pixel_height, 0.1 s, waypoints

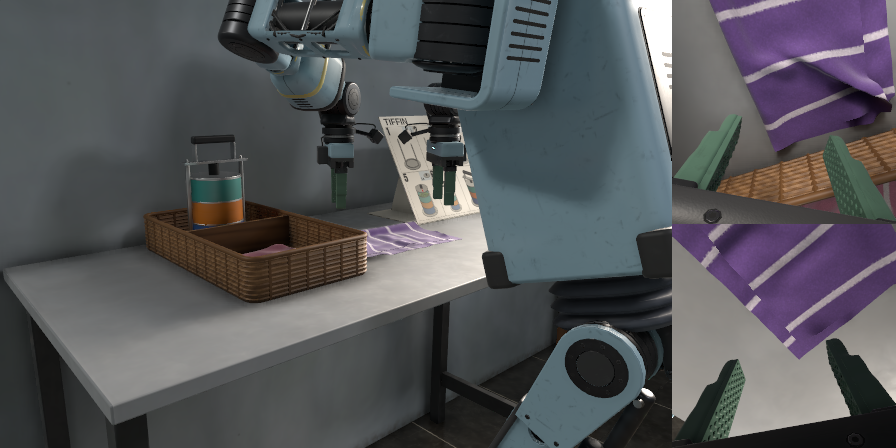R 234 203 1167, 2 100 1, -13 -1 99, 66. L 5 203 1129, 0 100 -1, 13 -1 -99, 66. Base. Camera 304, 0 22 98, 100 0 0

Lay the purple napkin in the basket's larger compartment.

R435204087501534501500 L345202087500534500500 B500500500
